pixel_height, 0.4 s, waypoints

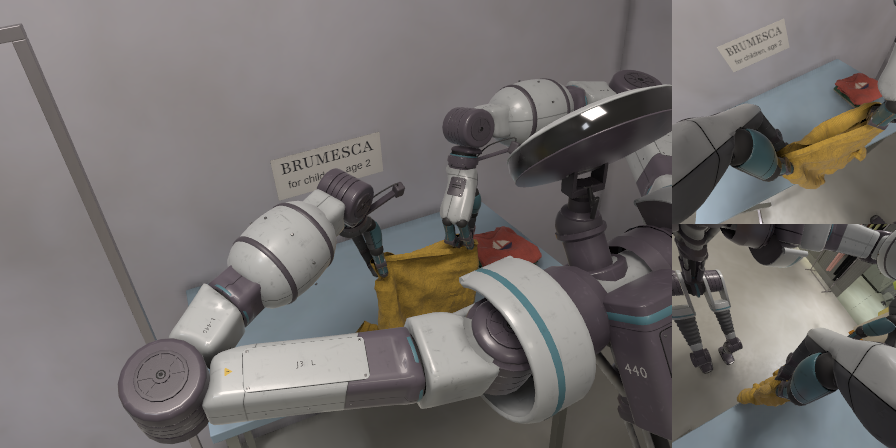R 201 706 1008, 14 97 19, -56 24 -79, 0, tips 22 51 153, 31 66 156, 6 62 154. L 0 707 943, 27 95 -14, 27 -22 -94, 0, tips 23 -49 154, 32 -65 156, 9 -62 156. Base. Camera 1030, -7 53 85, 99 13 0

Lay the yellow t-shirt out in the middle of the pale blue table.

R435239242500500500500t504534484i497475488m500489494 L356264239493502503500t502463483i496524489m498513493 B500500500
